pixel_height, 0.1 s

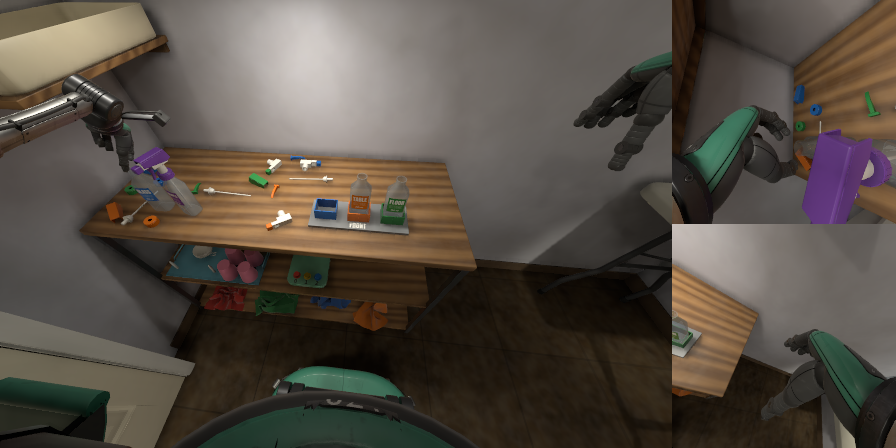R 396 188 309, 0 100 0, 28 0 96, 96, tips 15 -12 123, 21 106 124, 4 106 125, -13 107 122, -28 104 102. L -575 364 512, -37 90 -21, 49 0 -87, 40, tips 14 -19 124, 24 -74 125, 6 -74 126, -10 -40 66, -22 -39 60. Base. Camera 544, -1 78 62, 100 1 0

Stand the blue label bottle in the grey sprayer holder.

R600138355t500500500 L127162174503496494501t500500500r500500500l500500500 B500500500
